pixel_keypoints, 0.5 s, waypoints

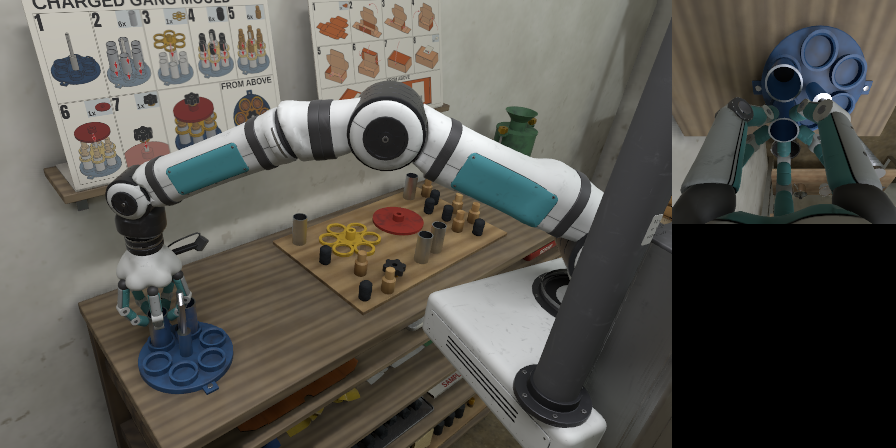R -326 164 916, -6 85 53, -25 50 -83, 31, tips 0 -24 146, 22 -7 146, 14 19 146, -14 19 146, -23 -7 146. Base. Camera 723, 7 -85 -52

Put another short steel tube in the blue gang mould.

R313553501330618503313648498t500499500i501500500m501500500r500501500l499500500 B500500500
